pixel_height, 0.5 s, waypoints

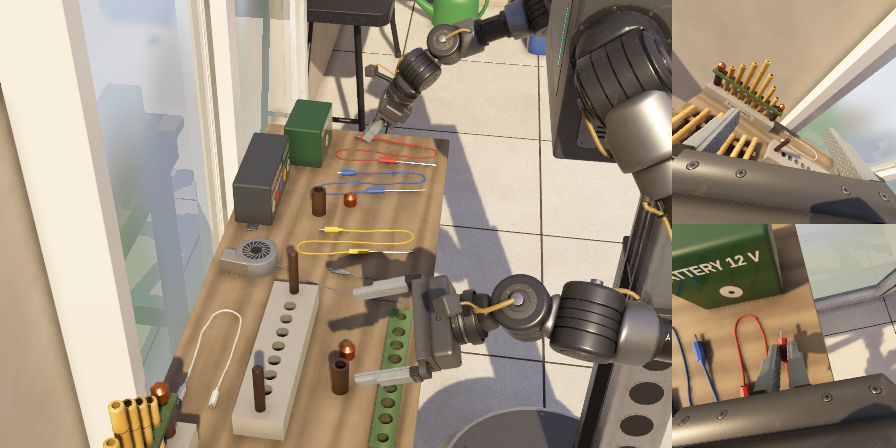R 81 1190 1853, -51 86 8, 16 0 99, 11. L 40 868 871, -93 34 12, -1 -35 94, 110. Base. Camera 1221, 0 62 79, 100 0 0

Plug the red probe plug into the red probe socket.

R351134081500500500490 L364334354
